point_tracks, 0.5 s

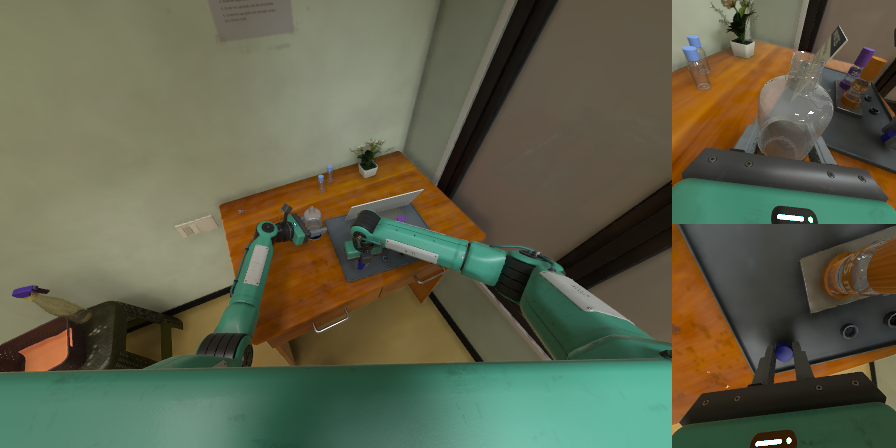R 84 135 845, 1 62 79, 98 -17 13, 24. L -65 1 923, 78 -17 60, 54 66 -52, 59. Base. Head -1 52. Camera 776, 0 -62 -79
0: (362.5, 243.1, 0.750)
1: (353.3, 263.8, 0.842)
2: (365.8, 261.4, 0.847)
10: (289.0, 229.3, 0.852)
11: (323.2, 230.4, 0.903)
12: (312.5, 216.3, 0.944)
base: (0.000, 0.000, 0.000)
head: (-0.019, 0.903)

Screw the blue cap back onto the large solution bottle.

0: (354.9, 227.4, 0.724)
1: (350.5, 250.9, 0.814)
2: (354.9, 247.5, 0.823)
10: (289.1, 229.2, 0.852)
11: (322.8, 229.9, 0.905)
12: (312.9, 216.8, 0.943)
